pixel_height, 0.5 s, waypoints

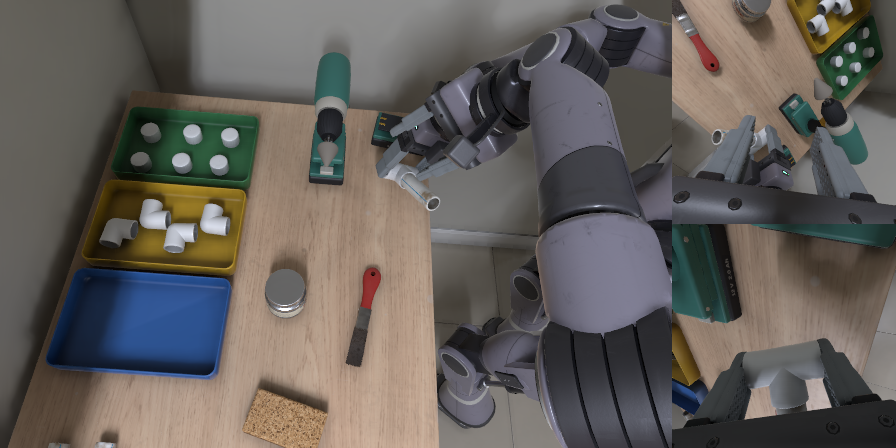R 153 691 470, -45 88 -14, 88 47 9, 64. L 132 488 369, -46 86 20, -55 -45 70, 56. Camera 757, 5 88 46, 100 -6 0

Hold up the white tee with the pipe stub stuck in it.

R396170068480539493490 L416160228504486481500
